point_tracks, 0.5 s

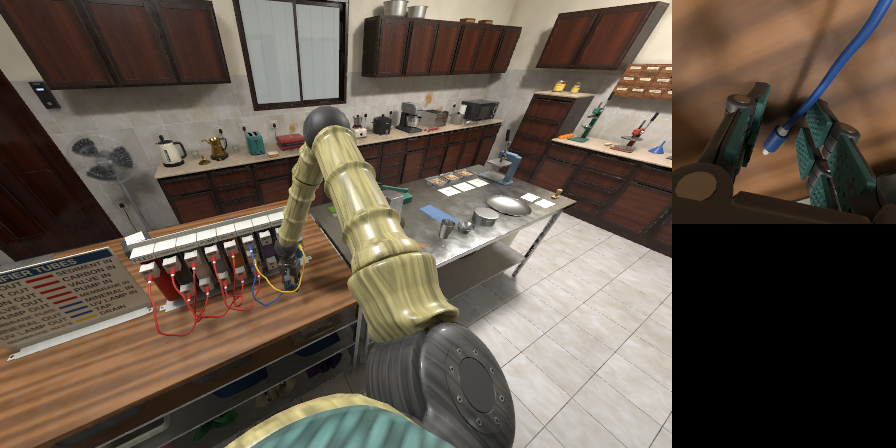R -194 272 1010, 0 80 60, -97 -13 18, 36. Base. Head -54 36. Camera 844, 0 -80 -59
0: (288.6, 264.8, 0.939)
1: (297.9, 284.4, 1.005)
2: (286.1, 282.1, 1.015)
base: (0.000, 0.000, 0.000)
head: (-0.936, 0.636)

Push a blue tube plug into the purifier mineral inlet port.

0: (288.8, 265.7, 0.941)
1: (298.0, 285.2, 1.008)
2: (286.3, 282.8, 1.018)
